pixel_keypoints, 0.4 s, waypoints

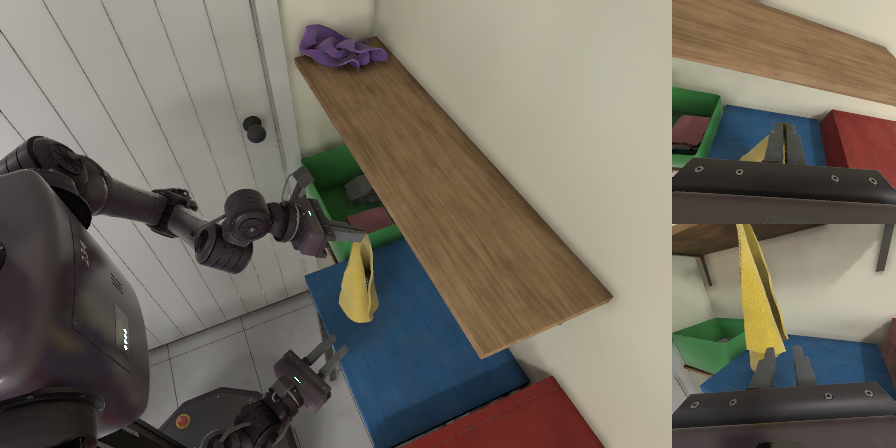R 1 247 868, 68 -55 49, 73 52 -44, 22. L 37 19 789, 85 16 50, 32 60 -73, 3. Base. Camera 1800, -5 -61 -79

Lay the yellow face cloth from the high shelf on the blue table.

R489763489509677500528691506 L461498500521518503518509497 B500501500
